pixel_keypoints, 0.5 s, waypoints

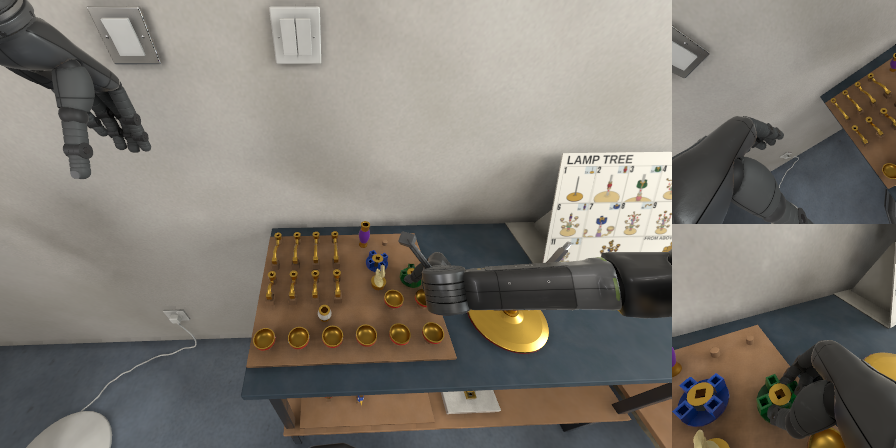R 191 123 672, -31 38 87, 76 -45 47, 12, tips 15 28 125, 15 67 125, 6 43 74, -10 40 66, -21 39 59. L -276 -88 341, 1 88 48, 8 48 -87, 96, tips 15 12 123, 21 -106 124, 4 -106 125, -13 -107 122, -28 -104 102. Base. Head -5 39. Camera 583, 1 -72 -69

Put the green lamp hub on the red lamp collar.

R611545475575569483580563475t502520494i503480494m500500495r500500495l501501495 L233221500 B500500500
